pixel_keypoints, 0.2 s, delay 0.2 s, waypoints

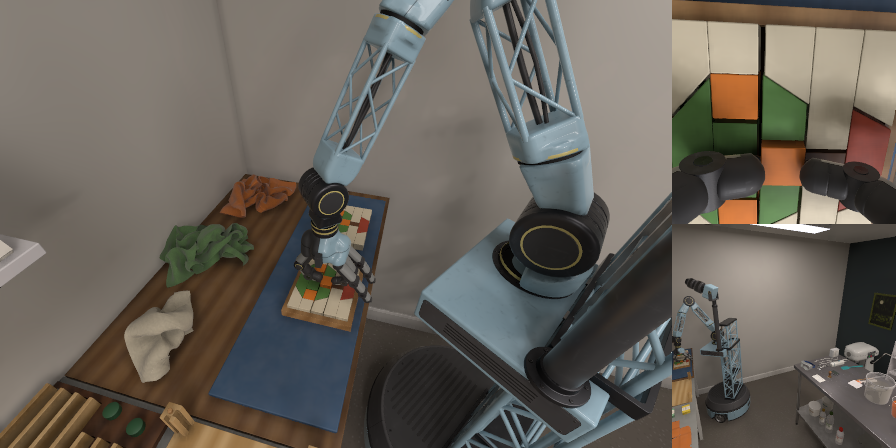R -22 147 799, 1 76 65, 97 15 -19, 21, tips 0 -24 158, 30 109 168, 0 20 161, -30 110 169. Camera 687, 3 -76 -65

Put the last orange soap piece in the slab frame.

R489535501484582500496585502i500500500r500499500
